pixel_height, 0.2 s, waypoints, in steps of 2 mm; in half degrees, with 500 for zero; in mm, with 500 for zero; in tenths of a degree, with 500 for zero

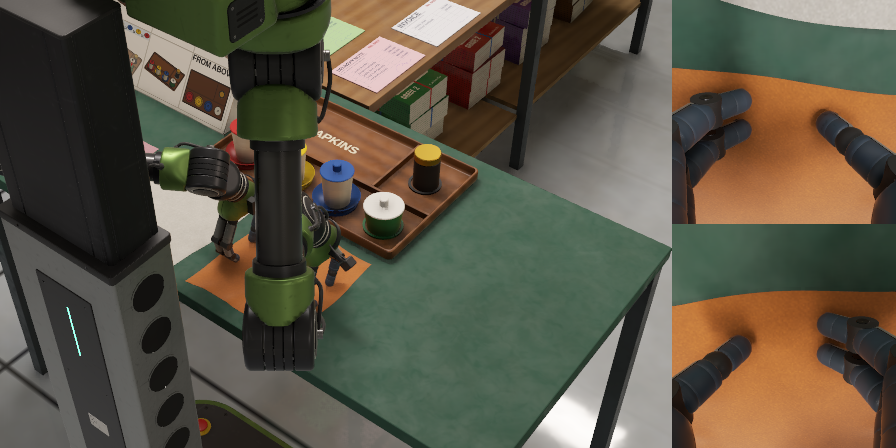R -40 1371 1322, -1 100 -1, -62 -2 -78, 44, tips 0 -31 145, 12 30 147, -12 30 147. L -192 1370 1443, -2 100 -1, 62 2 78, 44, tips 0 31 146, 12 -30 147, -12 -30 147. Base. Camera 2168, 0 67 74, 100 1 0

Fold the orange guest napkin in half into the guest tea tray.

R318289398500500500501t500501500i500501500m500500500 L240244398500500500501t500501500i500500500m500500500 B500500500
